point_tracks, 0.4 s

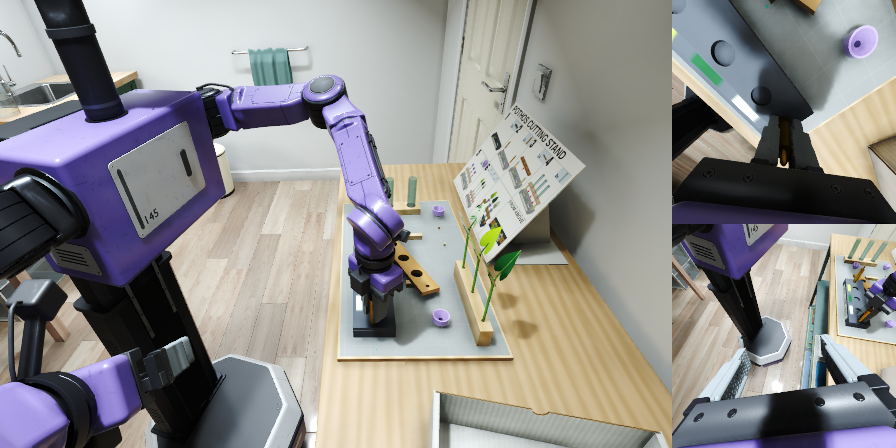R -214 156 398, -4 11 99, 94 -33 8, 94. L 75 167 722, 6 82 57, 62 42 -66, 17. Base. Camera 1449, -6 -82 -57
0: (56.2, 412.9, 0.279)
1: (81.8, 387.7, 0.393)
2: (186.6, 349.5, 0.402)
10: (373.9, 262.2, 0.654)
11: (380.4, 314.6, 0.710)
12: (367.1, 303.6, 0.735)
base: (0.000, 0.000, 0.000)

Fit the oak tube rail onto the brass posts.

0: (56.0, 412.6, 0.279)
1: (81.7, 387.5, 0.393)
2: (186.5, 349.3, 0.402)
10: (373.9, 261.8, 0.655)
11: (372.7, 312.9, 0.715)
12: (374.5, 305.1, 0.731)
